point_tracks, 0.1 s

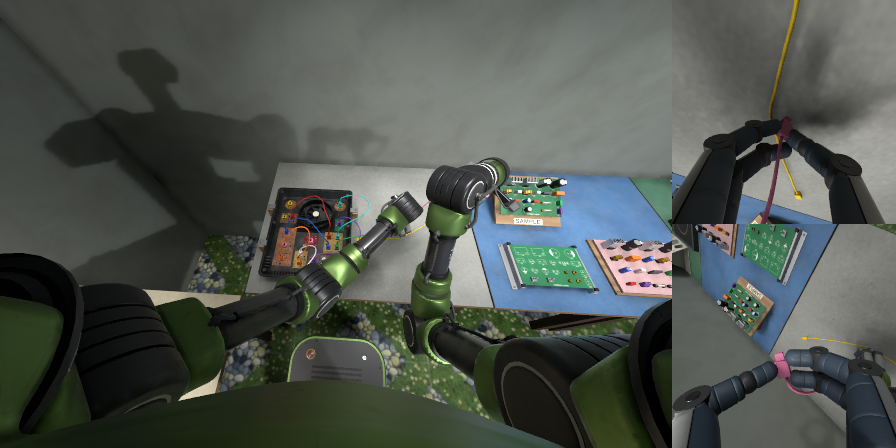R 371 -76 596, 49 15 86, -69 67 27, 8, tips 0 -14 129, 12 10 130, -12 12 130. L 251 20 892, 30 53 79, -22 -77 60, 0, tips 0 10 146, 12 -11 145, -12 2 138. Base. Camera 802, 0 -52 -85
0: (484.2, 177.9, 0.493)
1: (486.1, 188.9, 0.592)
2: (476.5, 196.8, 0.600)
3: (0.000, -0.014, 0.129)
4: (0.012, 0.010, 0.130)
5: (-0.012, 0.012, 0.130)
10: (398.2, 210.0, 0.797)
11: (399.9, 226.1, 0.898)
12: (402.0, 230.2, 0.886)
13: (0.000, 0.010, 0.146)
14: (0.012, -0.011, 0.145)
15: (-0.012, 0.002, 0.138)
base: (0.000, 0.000, 0.000)

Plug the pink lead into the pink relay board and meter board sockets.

0: (474.2, 194.0, 0.536)
1: (474.3, 204.2, 0.639)
2: (468.4, 209.4, 0.643)
3: (0.000, -0.009, 0.127)
4: (0.012, 0.005, 0.128)
5: (-0.012, 0.007, 0.127)
10: (397.3, 199.0, 0.761)
11: (397.0, 216.3, 0.866)
12: (398.9, 220.7, 0.855)
13: (0.000, -0.010, 0.136)
14: (0.012, 0.014, 0.131)
15: (-0.012, 0.006, 0.136)
